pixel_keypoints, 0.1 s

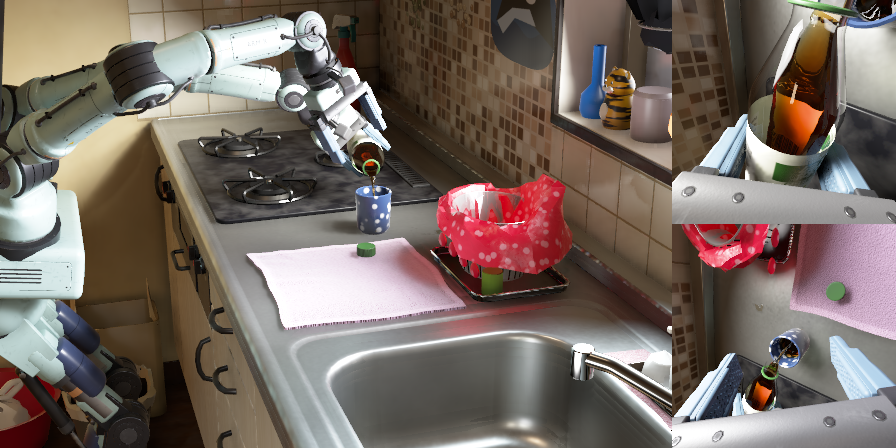R 38 -150 1888, 43 78 45, -71 60 -37, 94. L 68 -135 2116, 67 53 52, -70 69 20, 66. Camera 706, -2 -94 -34

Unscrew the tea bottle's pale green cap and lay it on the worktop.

R491289500 L493347502519421500547379502
